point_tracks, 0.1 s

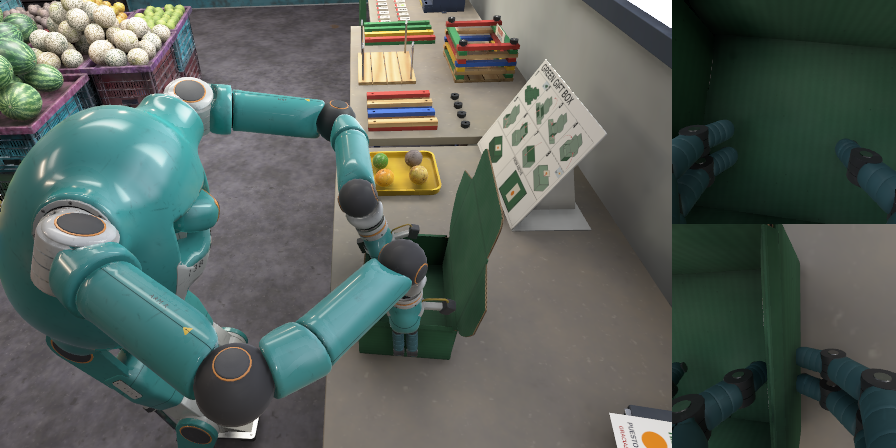R 129 210 913, 13 65 75, -9 76 -64, 18, tips 0 -19 145, 12 15 145, -12 15 145. L 131 115 1051, 39 69 61, -6 67 -74, 77, tips 0 49 145, 12 -46 146, -12 -44 147. Base. Camera 790, -4 -78 -63
0: (403.4, 302.3, 0.823)
1: (405.0, 327.5, 0.925)
2: (405.0, 345.9, 0.901)
3: (0.000, -0.019, 0.145)
4: (0.012, 0.015, 0.145)
5: (-0.012, 0.015, 0.145)
10: (377.7, 239.1, 0.978)
11: (397.4, 294.9, 1.015)
12: (395.9, 260.5, 1.087)
13: (0.000, 0.049, 0.145)
14: (0.012, -0.046, 0.146)
15: (-0.012, -0.044, 0.147)
base: (0.000, 0.000, 0.000)

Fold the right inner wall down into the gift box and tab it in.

0: (403.2, 302.2, 0.823)
1: (404.8, 330.7, 0.920)
2: (404.9, 341.7, 0.906)
3: (0.000, 0.000, 0.137)
4: (0.012, 0.006, 0.142)
5: (-0.012, 0.004, 0.141)
10: (382.4, 225.2, 0.958)
11: (399.5, 284.5, 0.992)
12: (395.0, 251.6, 1.068)
13: (0.000, 0.048, 0.145)
14: (0.012, -0.047, 0.146)
15: (-0.012, -0.046, 0.147)
